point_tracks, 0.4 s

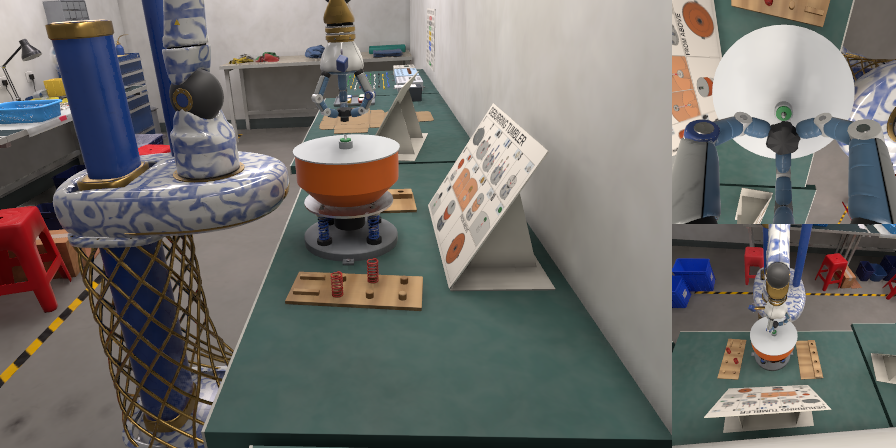R 17 -227 1053, 5 92 39, -87 -15 47, 31, tips 0 -25 132, 20 11 132, -20 10 132. Base. Camera 506, -6 -91 -40
0: (340.5, 55.4, 1.005)
1: (353.9, 115.8, 1.041)
2: (332.8, 114.6, 1.065)
3: (0.000, -0.025, 0.132)
4: (0.020, 0.011, 0.132)
5: (-0.020, 0.010, 0.132)
base: (0.000, 0.000, 0.000)

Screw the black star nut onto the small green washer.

0: (340.7, 58.8, 1.008)
1: (351.1, 118.8, 1.047)
2: (336.1, 117.8, 1.064)
3: (0.000, -0.020, 0.129)
4: (0.012, 0.007, 0.127)
5: (-0.012, 0.006, 0.128)
